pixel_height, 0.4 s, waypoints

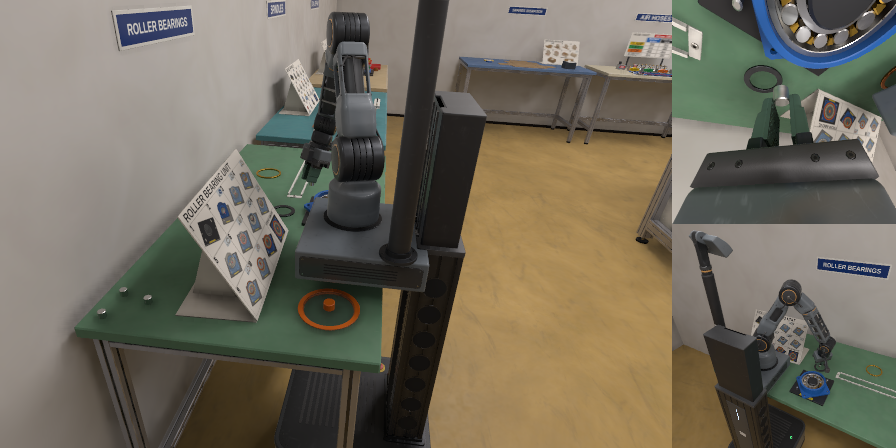R -62 549 1300, -27 94 -22, 63 0 -77, 17. Base. Camera 677, 2 49 87, 100 -5 0

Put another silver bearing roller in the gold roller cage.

R339181115500518500491
